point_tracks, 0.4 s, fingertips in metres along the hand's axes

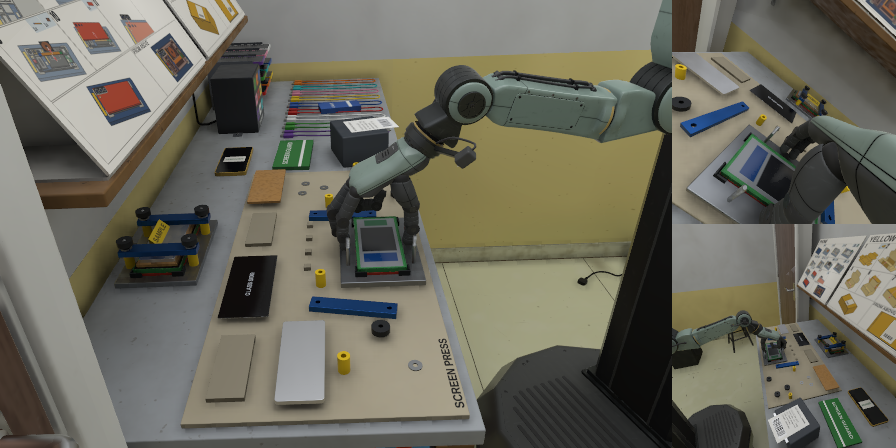R 67 20 884, 1 86 51, -100 2 0, 86, tips 20 3 149, 31 108 150, 8 108 150, -13 48 80. Base. Camera 504, -3 -86 -50
0: (377.2, 169.1, 0.823)
1: (407.2, 234.8, 0.884)
2: (343.3, 235.9, 0.884)
3 thumb: (0.020, 0.003, 0.149)
4 index: (0.031, 0.108, 0.150)
5 middle: (0.008, 0.108, 0.150)
6 ring: (-0.013, 0.048, 0.080)
base: (0.000, 0.000, 0.000)

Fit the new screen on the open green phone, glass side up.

0: (357.1, 146.8, 0.790)
1: (386.6, 216.6, 0.851)
2: (326.5, 217.6, 0.851)
3 thumb: (0.020, 0.011, 0.149)
4 index: (0.030, 0.104, 0.150)
5 middle: (0.008, 0.104, 0.149)
6 ring: (-0.013, 0.048, 0.079)
base: (0.000, 0.000, 0.001)
